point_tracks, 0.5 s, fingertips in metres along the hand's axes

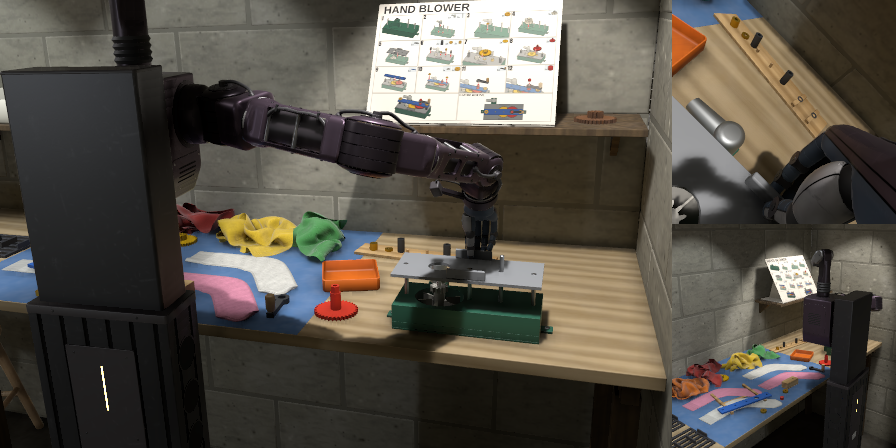R 263 54 1340, -2 99 16, 24 -15 96, 1, tips 13 31 104, 17 45 105, 3 45 106, -10 43 101, -22 42 91. Base. Camera 579, -4 -96 -29
0: (473.0, 189.6, 1.321)
1: (469.7, 252.0, 1.330)
2: (470.3, 250.0, 1.350)
3 thumb: (0.013, 0.031, 0.104)
4 index: (0.017, 0.045, 0.105)
5 middle: (0.003, 0.045, 0.106)
6 ring: (-0.010, 0.043, 0.101)
7 little: (-0.022, 0.042, 0.091)
base: (0.000, 0.000, 0.000)

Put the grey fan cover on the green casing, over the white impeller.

0: (472.6, 194.3, 1.323)
1: (469.7, 256.5, 1.333)
2: (470.2, 254.4, 1.353)
3 thumb: (0.014, 0.064, 0.086)
4 index: (0.016, 0.024, 0.094)
5 middle: (0.003, 0.042, 0.105)
6 ring: (-0.009, 0.039, 0.098)
7 little: (-0.022, 0.041, 0.091)
